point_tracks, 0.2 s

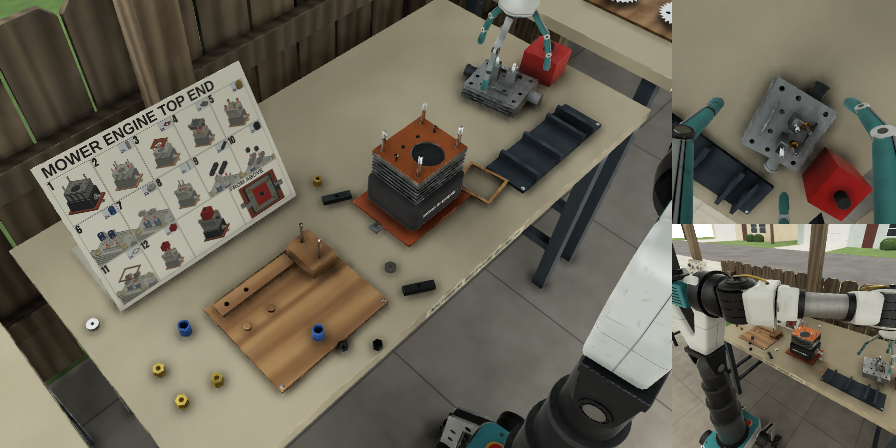R 388 -371 1475, 0 62 79, 58 -64 50, 175, tips 0 -97 200, 84 48 200, -84 48 200. Base. Camera 1024, 0 -62 -79
0: (514.4, 17.1, 1.381)
1: (483.2, 84.8, 1.426)
2: (521.3, 41.2, 1.524)
3: (0.000, -0.097, 0.200)
4: (0.084, 0.048, 0.200)
5: (-0.084, 0.048, 0.200)
base: (0.000, 0.000, 0.000)

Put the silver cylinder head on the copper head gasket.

0: (512.8, 24.0, 1.394)
1: (481.9, 90.9, 1.440)
2: (519.8, 47.3, 1.537)
4: (0.083, 0.048, 0.200)
5: (-0.083, 0.048, 0.200)
